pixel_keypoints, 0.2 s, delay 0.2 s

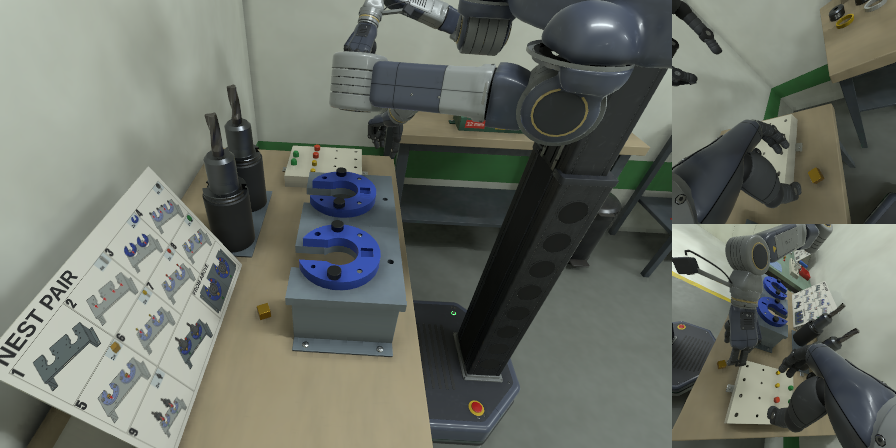R 78 -421 1081, -3 77 64, -39 58 -72, 52, tips 14 13 124, 23 80 125, 6 80 125, -10 40 66, -22 40 59. L 145 -219 1087, -3 77 64, 45 58 -68, 52, tips 15 -13 124, 24 -80 125, 6 -80 125, -10 -40 66, -22 -39 60. Base. Camera 656, 3 -77 -64

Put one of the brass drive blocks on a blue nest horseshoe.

R529214500530275503521288497t500500500i500500500r500500500l500500500 L550368549553432545538412548t500500500i500500500m500500500r500500499l500500500 B500500500
